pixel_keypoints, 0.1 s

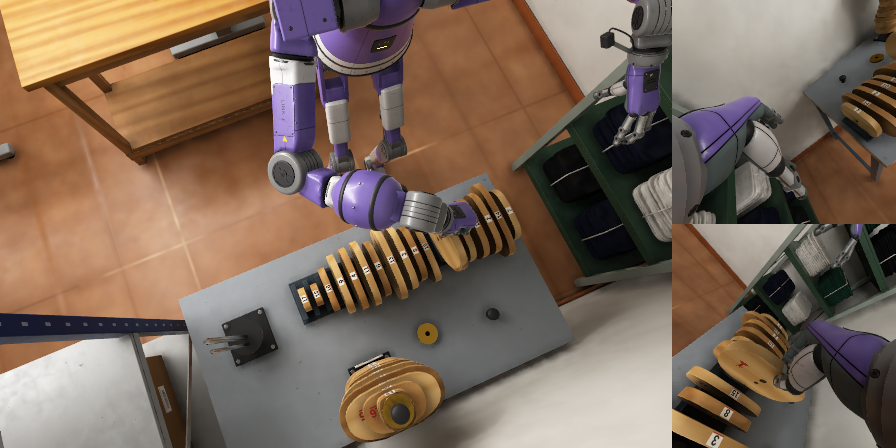R 264 16 985, 8 47 88, 91 -40 13, 5, tips 15 33 124, 17 60 125, 6 44 64, -10 42 57. L 610 -237 944, 0 23 97, -28 -93 23, 96, tips 15 12 123, 21 -106 124, 4 -106 125, -13 -107 122. Base. Camera 1187, 0 -23 -97

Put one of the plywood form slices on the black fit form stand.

R624462467608509467614503469t502517494i502484494m500501499r500501500 L808297500
